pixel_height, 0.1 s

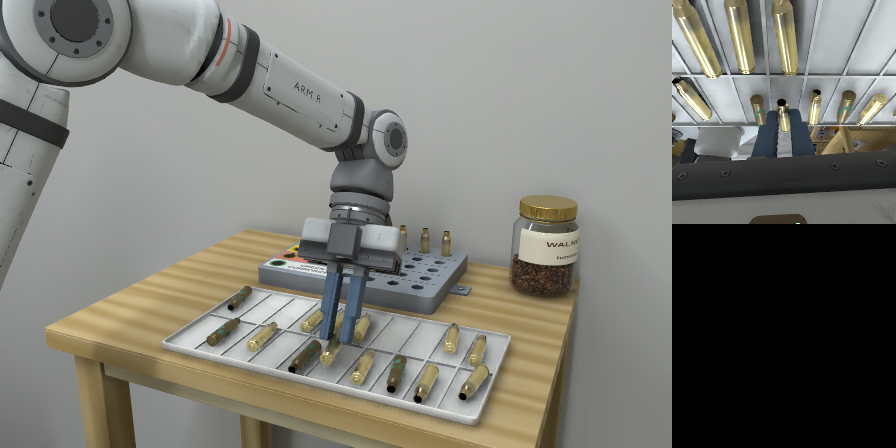R 1 316 634, -18 87 -46, 95 2 -32, 12. Camera 355, 0 29 96, 100 0 0

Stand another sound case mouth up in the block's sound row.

R346305060519496497497
